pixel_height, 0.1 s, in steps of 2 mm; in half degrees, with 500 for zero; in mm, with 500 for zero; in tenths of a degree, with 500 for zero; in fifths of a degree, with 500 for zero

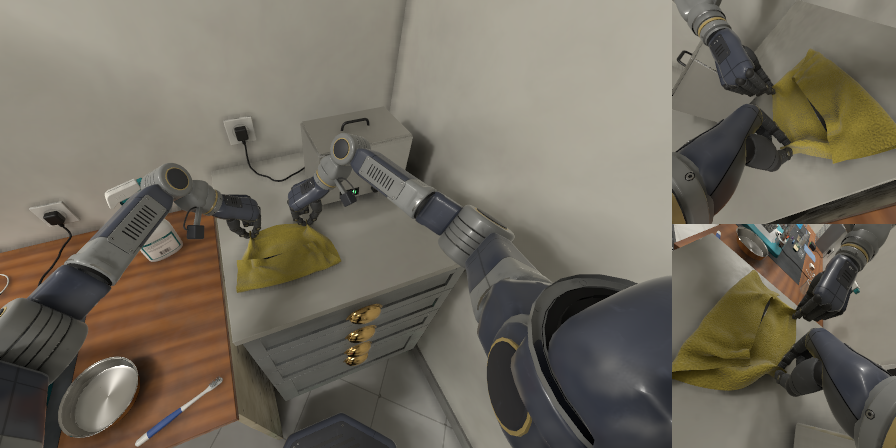R -78 562 495, -1 100 9, -98 1 -21, 0, tips 15 39 123, 16 54 124, 6 45 63, -10 43 56, -22 42 51. L -218 564 452, -4 100 8, -93 -1 -37, 0, tips 13 -38 124, 16 -52 125, 7 -45 63, -10 -43 56, -22 -42 51. Base. Head -20 49. Camera 1496, 0 76 65, 100 0 0

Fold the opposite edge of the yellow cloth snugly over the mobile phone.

R306220467500500500500t501514495i502486494m500500501r500500500l500500500 L250233467500500500501t504483493i504518492m500500501r500500500l501501501 B500500500
